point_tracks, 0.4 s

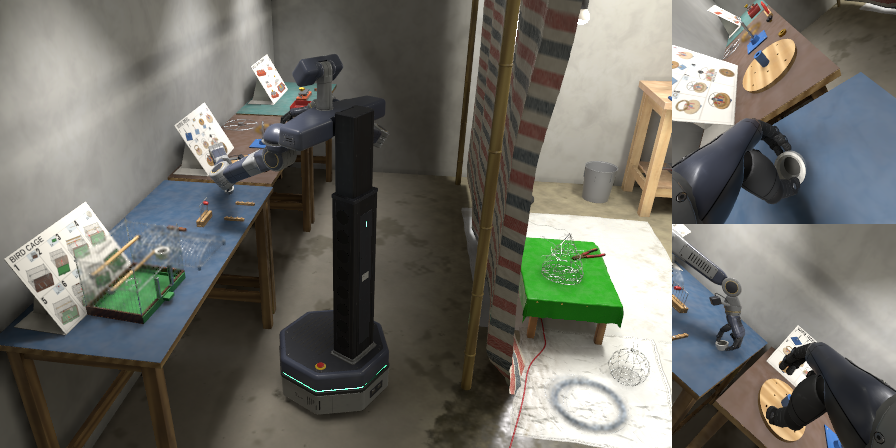R -224 -462 2916, -42 82 40, -91 -35 -24, 57, tips 15 11 124, 23 83 126, 6 83 126, -10 40 66, -22 40 59. L -513 -179 2859, 0 92 39, -3 39 -92, 38, tips 15 -17 124, 24 -71 125, 6 -71 125, -10 -42 57, -22 -41 52. Base. Camera 1185, -1 -89 -46
0: (298.8, 106.6, 2.869)
1: (296.5, 131.6, 2.926)
2: (281.9, 125.6, 2.907)
3: (0.015, 0.011, 0.124)
4: (0.023, 0.083, 0.126)
5: (0.006, 0.083, 0.126)
6: (-0.010, 0.040, 0.066)
7: (-0.022, 0.040, 0.059)
10: (226.2, 161.5, 2.812)
11: (226.8, 187.6, 2.832)
12: (229.2, 183.6, 2.885)
13: (0.015, -0.017, 0.124)
14: (0.024, -0.071, 0.125)
15: (0.006, -0.071, 0.125)
16: (-0.010, -0.042, 0.057)
17: (-0.022, -0.041, 0.052)
base: (0.000, 0.000, 0.000)

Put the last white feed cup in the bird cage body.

0: (298.7, 106.6, 2.869)
1: (296.4, 131.6, 2.926)
2: (281.8, 125.6, 2.907)
3: (0.015, 0.010, 0.124)
10: (226.2, 162.0, 2.813)
11: (226.3, 189.0, 2.821)
12: (229.7, 183.2, 2.898)
13: (0.015, -0.006, 0.124)
14: (0.024, -0.085, 0.125)
15: (0.006, -0.085, 0.125)
16: (-0.010, -0.040, 0.063)
17: (-0.022, -0.040, 0.055)
